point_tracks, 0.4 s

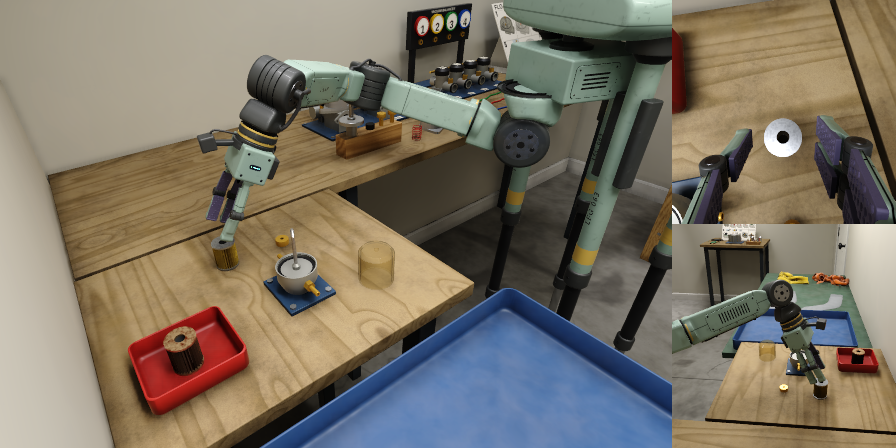R -192 -4 715, -41 86 31, -41 -48 78, 58. Base. Camera 463, -5 -84 -54
0: (247.7, 157.5, 0.678)
1: (228.3, 231.9, 0.685)
2: (219.4, 210.5, 0.745)
base: (0.000, 0.000, 0.000)

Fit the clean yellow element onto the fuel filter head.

0: (246.5, 175.1, 0.691)
1: (227.5, 247.8, 0.699)
2: (218.8, 225.5, 0.759)
